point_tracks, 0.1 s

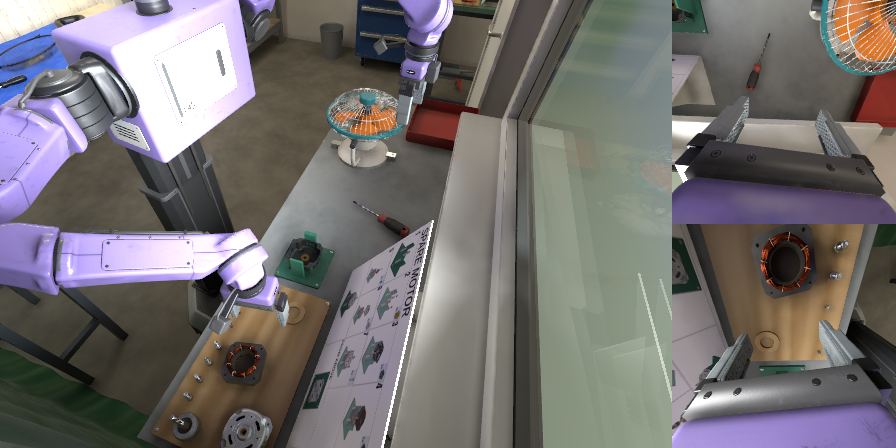R -158 186 709, -1 64 76, -98 -14 11, 94. L 179 -281 826, -1 65 76, 46 -67 58, 94. Base. Camera 755, 1 -65 -76
0: (247.7, 283.1, 0.617)
1: (285.2, 317.2, 0.703)
2: (232.7, 307.9, 0.715)
10: (418.5, 56.2, 0.734)
11: (416.5, 96.1, 0.859)
12: (400.6, 118.5, 0.793)
base: (0.000, 0.000, 0.000)

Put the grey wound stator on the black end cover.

0: (229.6, 313.5, 0.587)
1: (271.2, 344.5, 0.673)
2: (215.7, 336.9, 0.682)
10: (418.5, 56.2, 0.735)
11: (416.5, 96.1, 0.859)
12: (400.7, 118.6, 0.793)
